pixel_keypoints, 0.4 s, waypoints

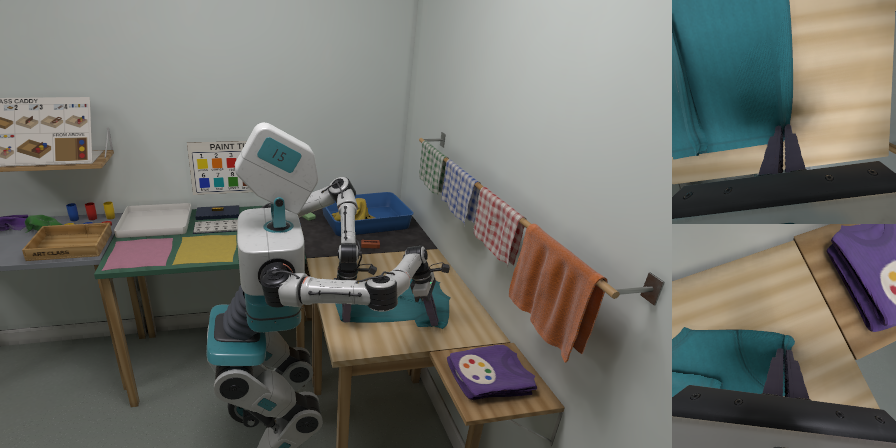R 345 340 1618, 30 91 30, -37 40 -84, 4. L 36 329 1630, -2 90 43, 18 43 -88, 5. Base. Camera 1024, 2 -90 -44

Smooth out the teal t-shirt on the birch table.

R588587499596627503596635497 L510590504510634504509631498 B500500500
